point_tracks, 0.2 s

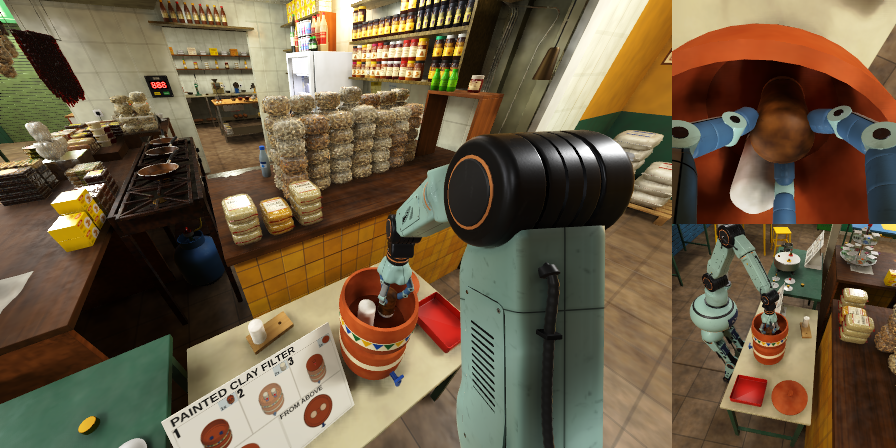R 167 218 698, 0 82 57, 35 54 -77, 44, tips 0 -31 146, 25 15 145, -26 15 146. Base. Camera 889, 0 -82 -58
0: (394.5, 265.5, 0.629)
1: (383.3, 285.2, 0.722)
2: (394.2, 301.1, 0.673)
3: (0.000, -0.031, 0.146)
4: (0.025, 0.015, 0.145)
5: (-0.026, 0.015, 0.146)
base: (0.000, 0.000, 0.000)

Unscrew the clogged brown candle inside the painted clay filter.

0: (394.4, 265.2, 0.629)
1: (382.3, 288.1, 0.712)
2: (395.2, 297.5, 0.683)
3: (0.000, -0.003, 0.133)
4: (-0.005, -0.003, 0.128)
5: (0.006, -0.004, 0.127)
